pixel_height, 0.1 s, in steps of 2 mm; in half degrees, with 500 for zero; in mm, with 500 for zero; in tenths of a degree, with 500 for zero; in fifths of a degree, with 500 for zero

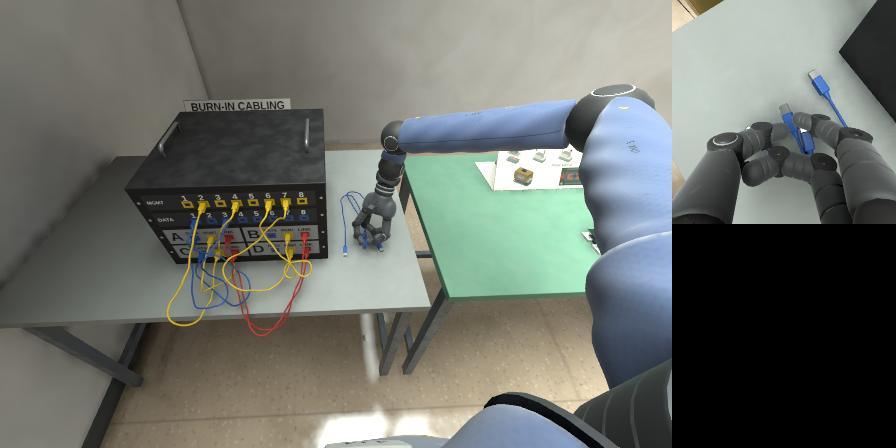R 110 748 630, -21 92 -33, -81 3 59, 0, tips 0 -4 170, 15 19 176, -15 -25 119. Base. Head -14 46. Camera 1573, 0 73 69, 100 0 0

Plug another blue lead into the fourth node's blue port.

R370247412499506500500t500518488i500478491m500500500 B500500500 E500500
